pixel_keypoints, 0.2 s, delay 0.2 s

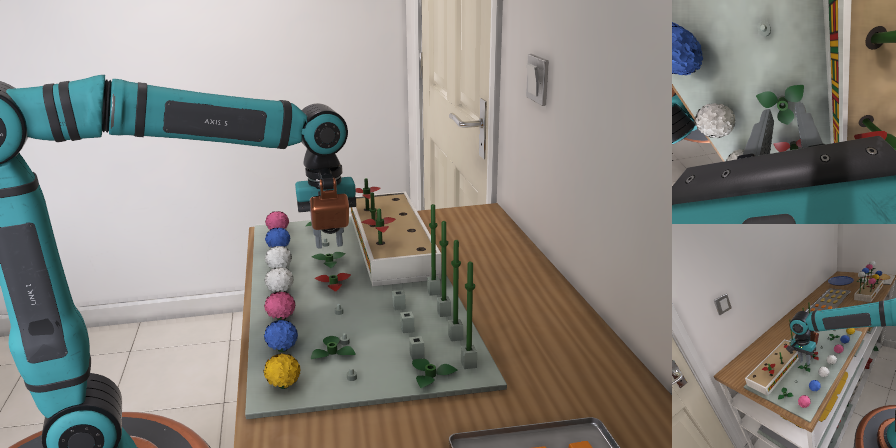R -14 32 1296, 6 92 39, 99 -10 7, 30. Camera 595, -7 -92 -39

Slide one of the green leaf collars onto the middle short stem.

R488452506
